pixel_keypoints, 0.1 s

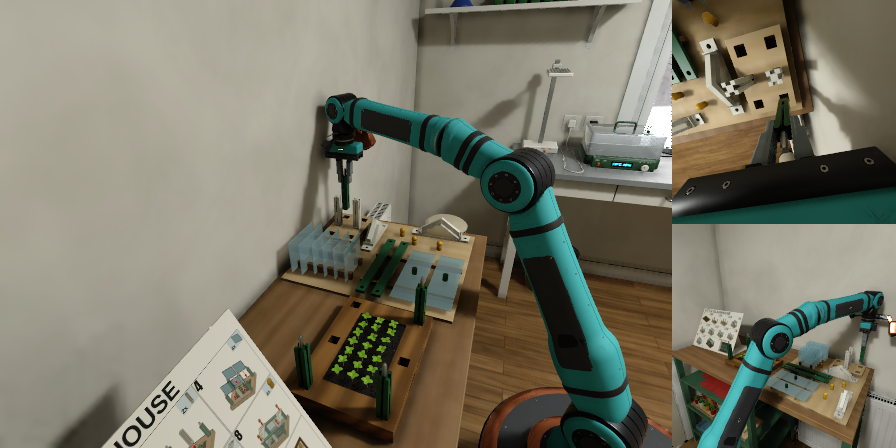R 29 -148 1234, 4 88 47, -90 -16 39, 19. Camera 620, -4 -88 -47

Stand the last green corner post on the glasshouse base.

R506347469510403473504402467
